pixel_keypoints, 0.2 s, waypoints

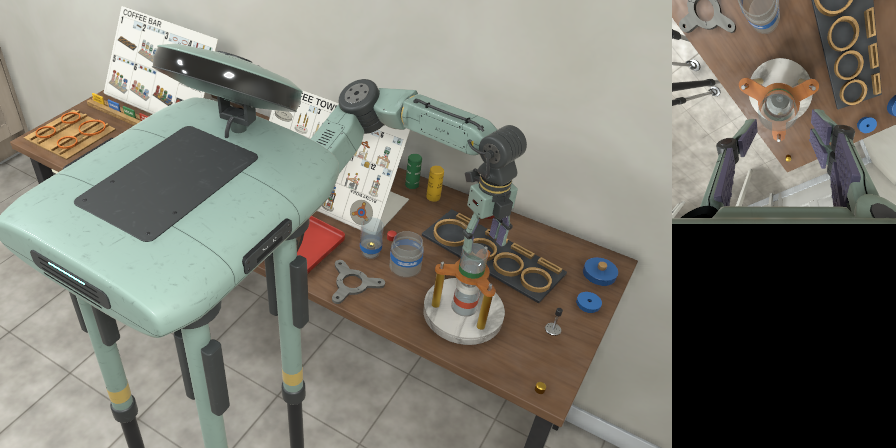R 320 35 1492, -1 75 66, 89 -29 34, 68. Base. Camera 1253, 2 -75 -66

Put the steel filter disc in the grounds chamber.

R694473495674541499692531491 B499500500
